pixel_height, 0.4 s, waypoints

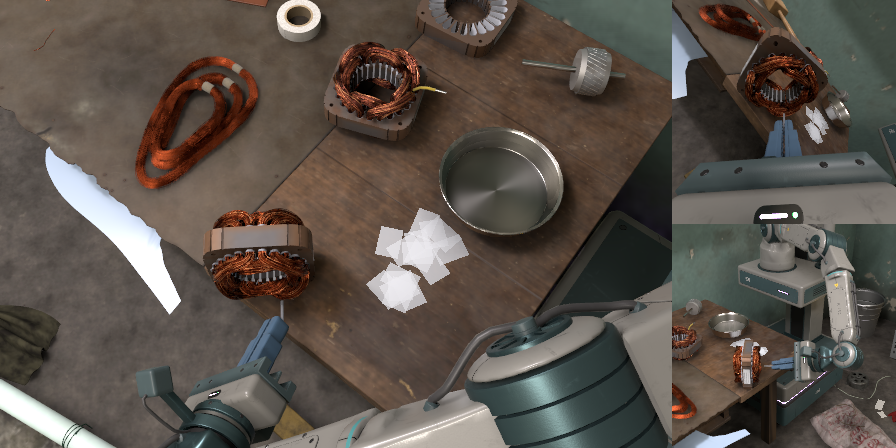R -72 734 223, 32 40 86, 72 -70 6, 2. Camera 782, 0 90 43, 100 0 0

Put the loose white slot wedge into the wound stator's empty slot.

R274317048500500483501
